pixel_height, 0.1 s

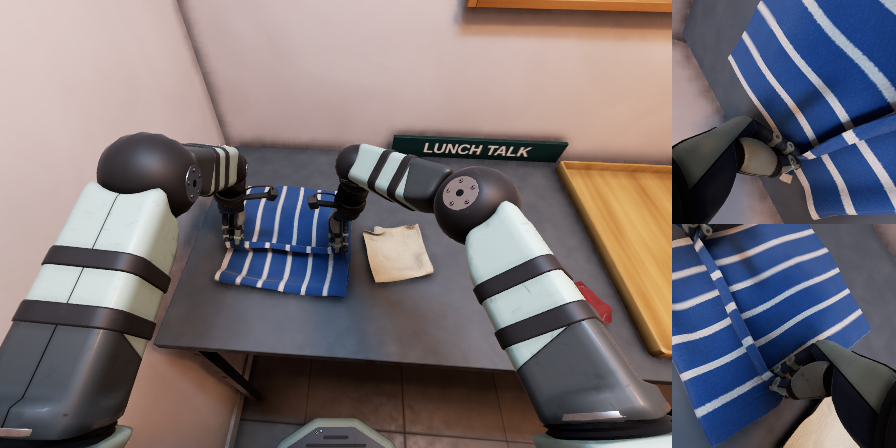R 0 615 396, -5 76 -64, -20 62 76, 0, tips 13 34 105, 21 43 106, 4 45 107, -10 39 103. L -232 615 420, -4 77 -63, 32 -59 -74, 0, tips 12 -31 106, 20 -40 105, 4 -40 106, -11 -38 102. Base. Head 0 53. Camera 652, 0 80 61, 100 0 0

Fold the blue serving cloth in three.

R335246027491501501500t501517494i496489496m500492497r500500500 L239238024491501501500t502480493i497509496m500506497r500500500 B500500500
